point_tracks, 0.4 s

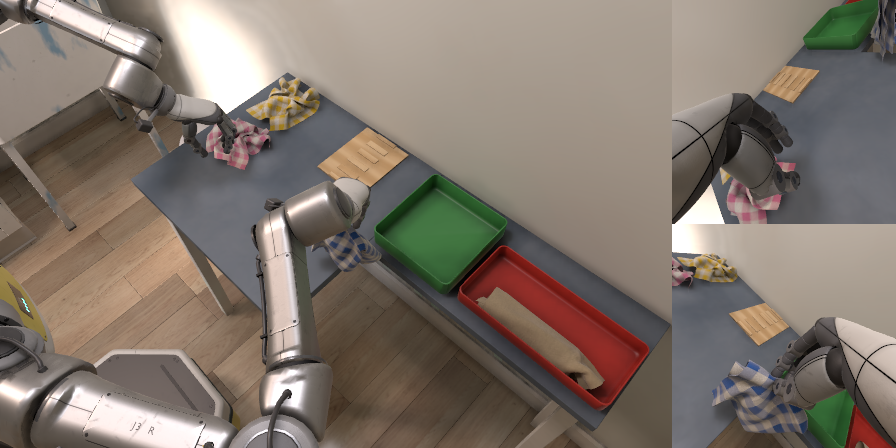R 11 -5 973, 1 50 87, 42 -79 45, 0, tips 18 46 133, 26 61 135, 6 62 135, -11 57 131. L -272 -168 1160, 9 61 78, -94 30 -13, 33, tips 15 -26 134, 25 -75 135, 7 -76 135, -11 -76 131. Base. Camera 968, -7 -56 -83
0: (340.8, 184.3, 0.869)
1: (338.7, 224.6, 0.968)
2: (343.1, 216.3, 0.977)
3: (0.018, 0.046, 0.133)
4: (0.026, 0.061, 0.135)
5: (0.006, 0.062, 0.135)
6: (-0.011, 0.057, 0.131)
10: (197.4, 105.6, 1.066)
11: (201.9, 151.5, 1.156)
12: (225.1, 144.7, 1.163)
13: (0.015, -0.026, 0.134)
14: (0.025, -0.075, 0.135)
15: (0.007, -0.076, 0.135)
16: (-0.011, -0.076, 0.131)
base: (0.000, 0.000, 0.000)

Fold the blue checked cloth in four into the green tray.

0: (367.1, 196.7, 0.852)
1: (361.9, 235.8, 0.953)
2: (368.1, 228.0, 0.960)
3: (0.020, 0.066, 0.124)
4: (0.023, 0.048, 0.130)
5: (0.006, 0.056, 0.132)
10: (197.5, 105.6, 1.066)
11: (201.9, 151.5, 1.156)
12: (225.1, 144.7, 1.163)
13: (0.014, -0.027, 0.134)
16: (-0.011, -0.075, 0.131)
